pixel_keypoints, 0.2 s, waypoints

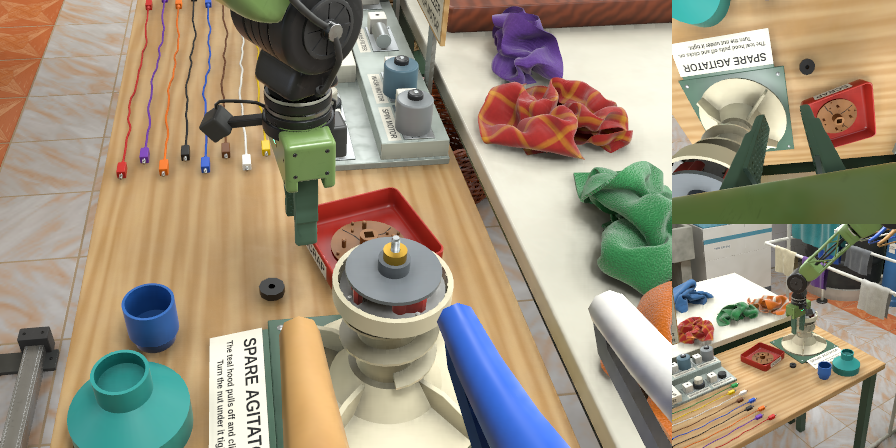R -37 3 808, -1 78 63, -24 -61 75, 40. Camera 665, 1 -77 -64

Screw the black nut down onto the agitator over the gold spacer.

R430457637436602627433547625
